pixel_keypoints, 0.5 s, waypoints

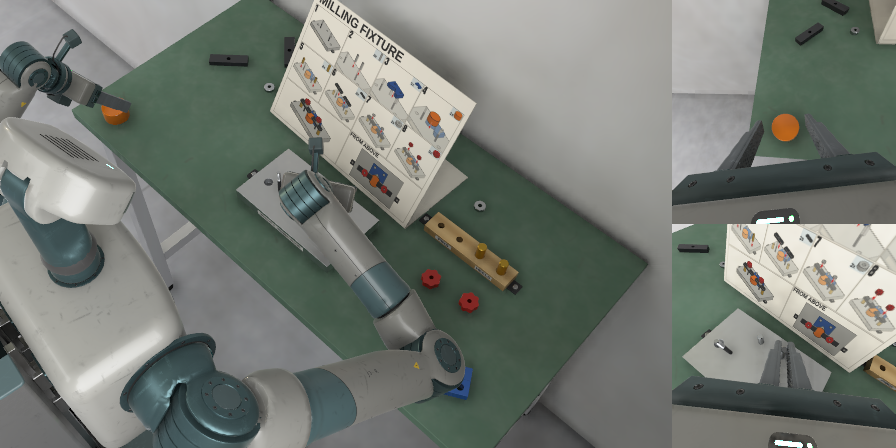R -10 -73 1480, 16 -11 98, 96 23 -13, 11. L -488 -272 1610, 30 6 95, 83 47 -29, 77. Camera 2124, 2 -54 -84

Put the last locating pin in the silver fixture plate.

R484455506490446505500449506 L239291500
